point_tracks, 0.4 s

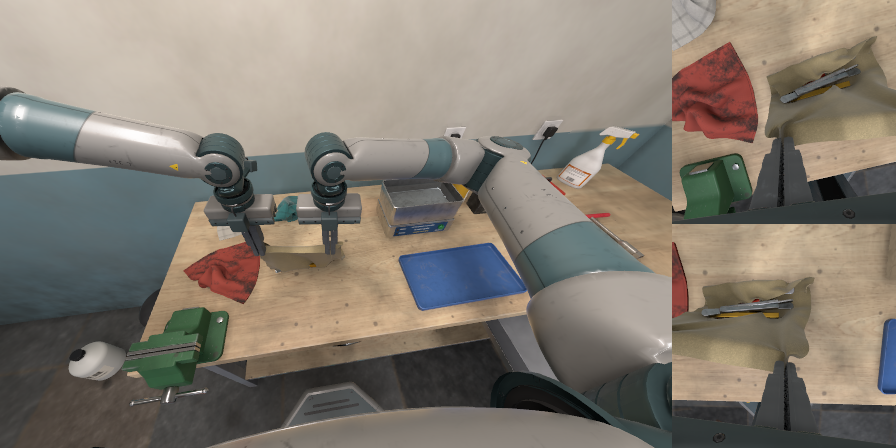R -15 62 574, -1 66 75, 100 -1 2, 2. L -195 65 571, 0 67 75, 100 -3 3, 2. Base. Head -8 48. Camera 1576, 0 -66 -75
0: (328.5, 214.9, 0.484)
1: (324.9, 247.2, 0.574)
2: (333.6, 247.1, 0.574)
10: (244.6, 216.2, 0.482)
11: (263.1, 248.5, 0.571)
12: (254.2, 248.8, 0.571)
base: (0.000, 0.000, 0.000)
head: (-0.140, 0.839)

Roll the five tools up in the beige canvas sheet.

0: (328.0, 209.6, 0.470)
1: (325.3, 243.6, 0.559)
2: (333.3, 243.4, 0.560)
10: (242.2, 211.2, 0.467)
11: (261.0, 245.2, 0.556)
12: (252.8, 245.6, 0.556)
